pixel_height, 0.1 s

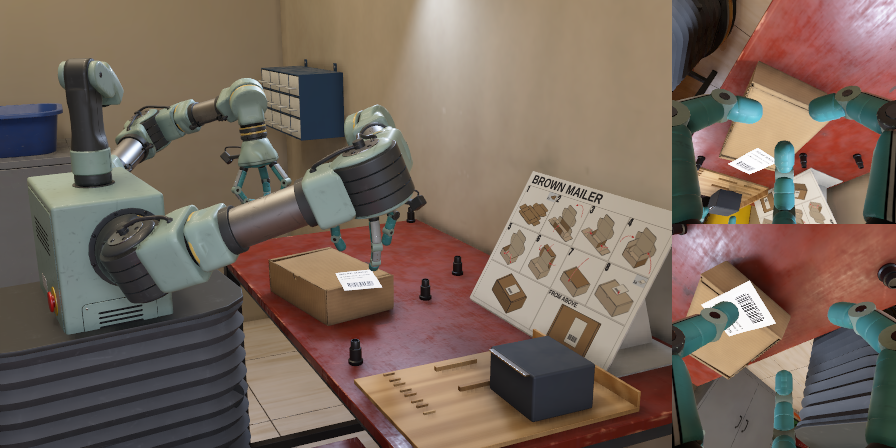R 45 426 1383, -3 96 29, -75 17 -64, 82, tips 0 -50 147, 42 24 147, -42 24 147. L -169 417 1716, 13 99 -9, 1 9 100, 41, tips 0 30 132, 24 -13 132, -24 -14 132. Base. Camera 604, -1 26 96, 100 3 0

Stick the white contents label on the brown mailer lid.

R368254167514481500492t500504500i497498500m503498500 L270211174500499499495t500497500i498500501m502500501 B500500500
